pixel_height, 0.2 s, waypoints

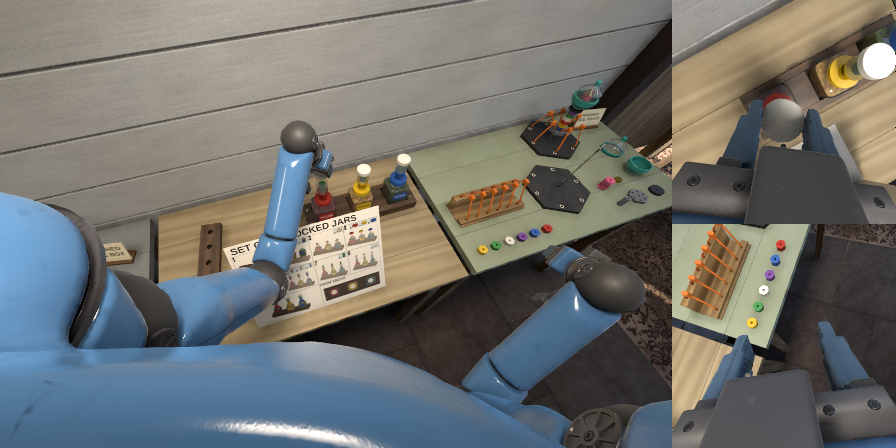R 515 571 235, 46 74 48, 71 1 -70, 68. L -45 613 545, 15 90 41, 94 0 -35, 43. Base. Camera 887, 0 86 51, 100 0 0

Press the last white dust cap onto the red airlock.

R566262316500500500501 L320171267500500500489 B500500500
